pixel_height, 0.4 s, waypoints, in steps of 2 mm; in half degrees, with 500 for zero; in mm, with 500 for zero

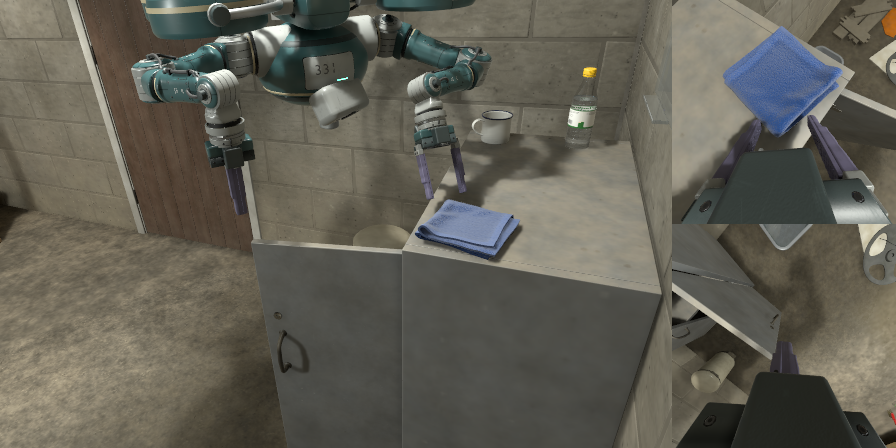R -214 424 843, 0 100 0, -93 1 -36, 0. L 211 477 972, 15 86 -48, -95 0 -30, 68. Camera 1435, -3 49 87, 100 7 0

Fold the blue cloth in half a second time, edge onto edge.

R243207505496494502515 L445189479
